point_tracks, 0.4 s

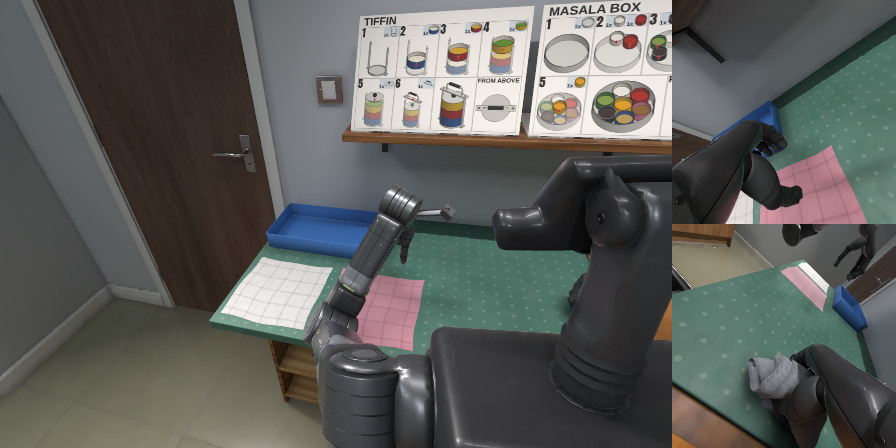R 629 224 876, 7 84 55, -97 -6 21, 19, tips 16 31 124, 21 65 125, 4 65 125, -13 61 122, -28 62 110. L 176 66 924, 7 83 55, -14 55 -82, 60, tips 15 -9 124, 21 -84 126, 4 -84 125, -12 -85 122, -28 -87 109. Base. Camera 1509, -7 -83 -55
0: (606.1, 277.1, 0.810)
1: (597.9, 314.4, 0.871)
2: (580.1, 312.6, 0.880)
3: (0.016, 0.031, 0.124)
4: (0.021, 0.065, 0.125)
5: (0.004, 0.065, 0.125)
6: (-0.013, 0.061, 0.122)
7: (-0.028, 0.062, 0.110)
10: (404.1, 209.1, 0.858)
11: (402.5, 258.0, 0.891)
12: (402.0, 239.1, 0.957)
13: (0.015, -0.009, 0.124)
14: (0.021, -0.084, 0.126)
15: (0.004, -0.084, 0.125)
16: (-0.012, -0.085, 0.122)
17: (-0.028, -0.087, 0.109)
base: (0.000, 0.000, 0.000)

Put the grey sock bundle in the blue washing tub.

0: (616.1, 253.2, 0.773)
1: (606.3, 293.7, 0.835)
2: (587.9, 291.8, 0.844)
3: (0.015, 0.031, 0.124)
5: (0.004, 0.064, 0.125)
7: (-0.028, 0.061, 0.110)
10: (403.6, 213.6, 0.848)
11: (402.1, 262.9, 0.881)
12: (401.6, 243.5, 0.947)
14: (0.021, -0.085, 0.126)
15: (0.004, -0.084, 0.126)
